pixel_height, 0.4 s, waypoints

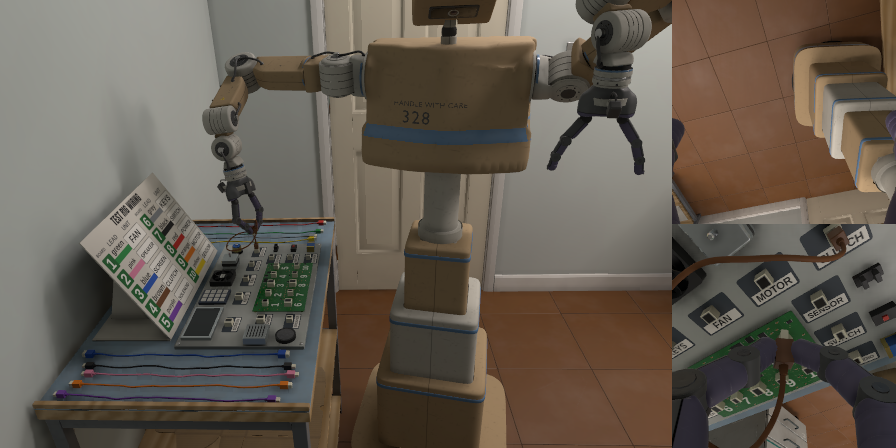R -264 649 1297, 20 97 -15, 63 -1 78, 5, tips 0 -11 145, 0 11 145. L 466 356 913, 0 100 0, -96 0 27, 126, tips 0 75 146, 0 -74 147. Base. Camera 772, -2 45 89, 100 5 0

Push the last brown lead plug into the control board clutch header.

R264239115487452476495t500523486i500466480 L594164416500500500500 B500500500
